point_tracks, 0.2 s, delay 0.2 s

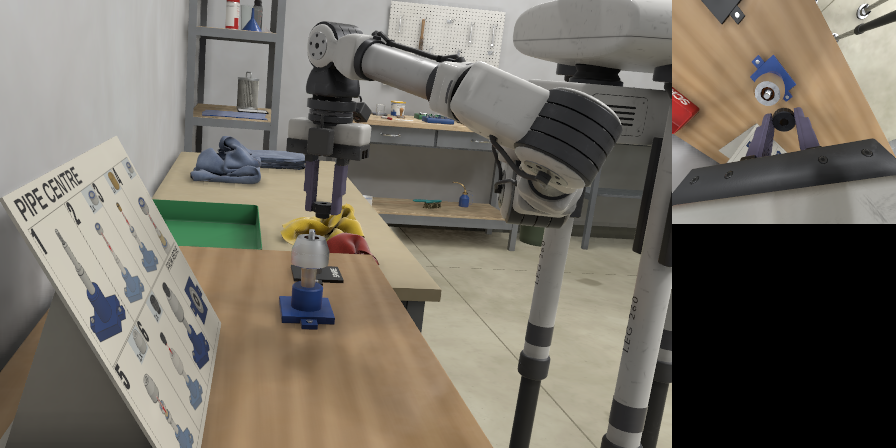R -18 -29 1024, -8 97 23, 94 15 -30, 29. Base. Camera 386, 8 -97 -23
0: (329.3, 121.0, 0.997)
1: (307.1, 201.1, 1.031)
2: (338.3, 205.8, 1.017)
base: (0.000, 0.000, 0.000)

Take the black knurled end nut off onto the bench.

0: (357.2, 142.1, 0.925)
1: (346.1, 228.3, 0.961)
2: (353.9, 231.9, 0.944)
